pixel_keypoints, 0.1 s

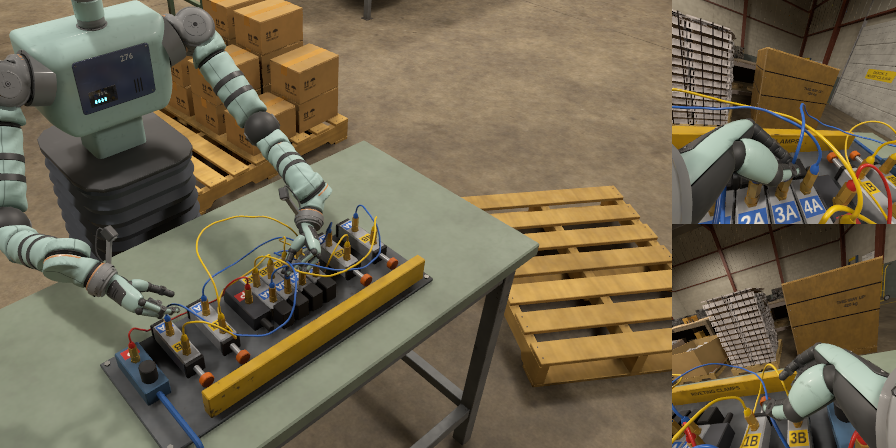R -309 146 1189, 78 19 59, 40 57 -71, 19, tips 13 17 105, 13 61 105, 5 37 63. L -100 102 1347, -62 77 -15, -70 -46 55, 0, tips 14 -31 105, 15 -41 105, 5 -37 58. Base. Camera 1036, 2 -78 -63

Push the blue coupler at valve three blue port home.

R272602500333603502338626498t500500500i500500500m500500500 L487507501449568501455575501t501479491i503519491m500500498 B500500500
